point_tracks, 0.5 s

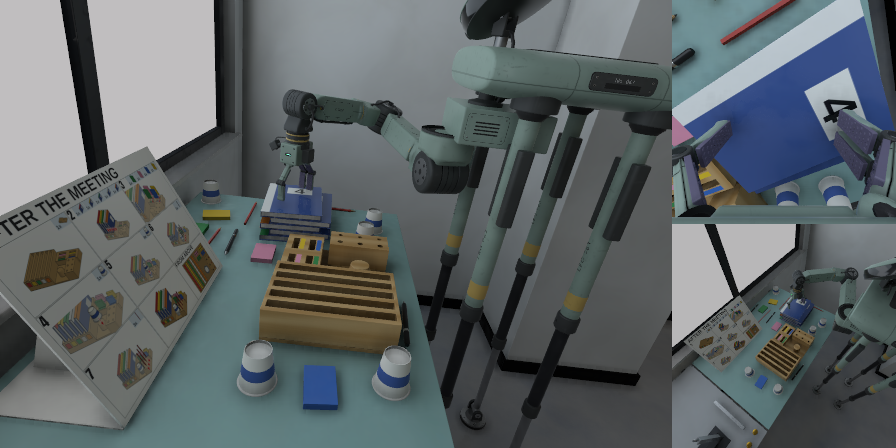R -119 -87 1117, -11 91 41, 46 -32 83, 115. Base. Camera 1269, 10 -91 -41
0: (295.8, 151.0, 1.068)
1: (279.4, 198.8, 1.061)
2: (305.5, 186.6, 1.173)
base: (0.000, 0.000, 0.000)

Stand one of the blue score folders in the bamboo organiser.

0: (295.5, 155.7, 1.075)
1: (279.1, 203.2, 1.068)
2: (305.1, 190.7, 1.180)
